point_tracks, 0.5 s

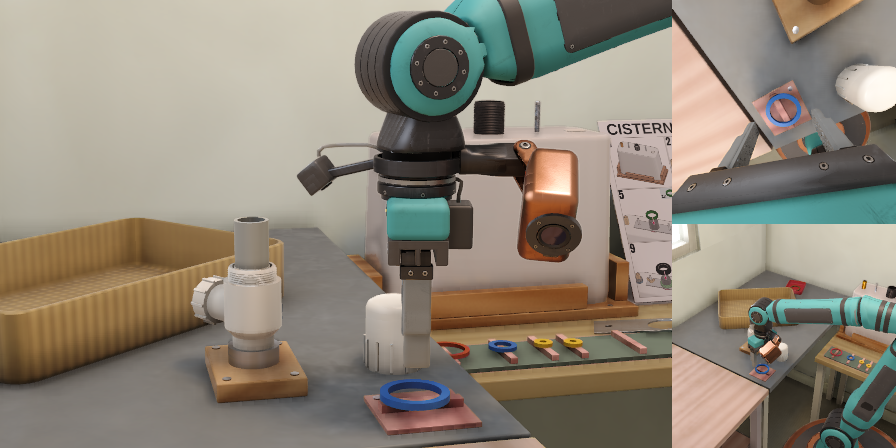R 66 93 864, 0 98 19, 5 -19 98, 75. Camera 326, 0 -98 -19
0: (415.6, 192.8, 0.841)
1: (415.7, 353.1, 0.818)
2: (412.6, 318.9, 0.910)

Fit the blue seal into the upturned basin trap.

0: (416.0, 227.4, 0.846)
1: (416.1, 387.6, 0.823)
2: (412.8, 350.1, 0.916)
